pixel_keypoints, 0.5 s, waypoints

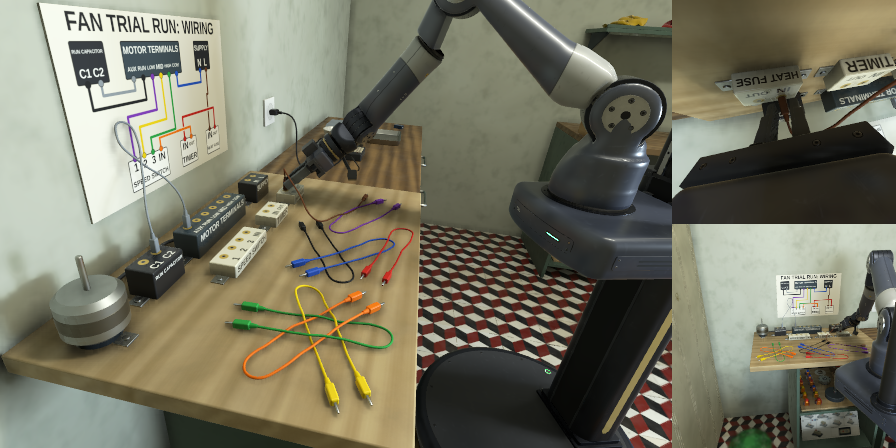R -117 -106 961, -79 58 20, 10 45 -89, 19. Base. Camera 388, 6 -89 -44

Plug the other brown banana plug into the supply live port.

R508362488470406483472412482 B500500500
